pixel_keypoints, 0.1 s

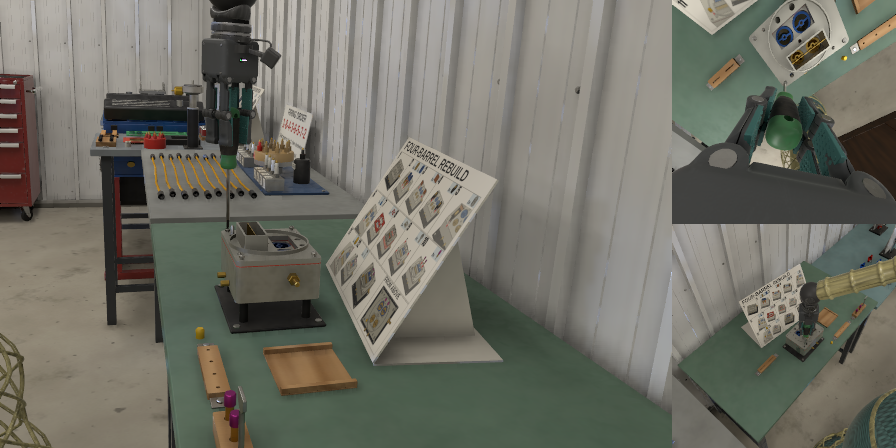R -177 -151 1060, -7 96 26, -57 18 -80, 31. Base. Camera 413, 6 -97 -26

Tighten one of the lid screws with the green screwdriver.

R394255501398366485387366515 B500500500
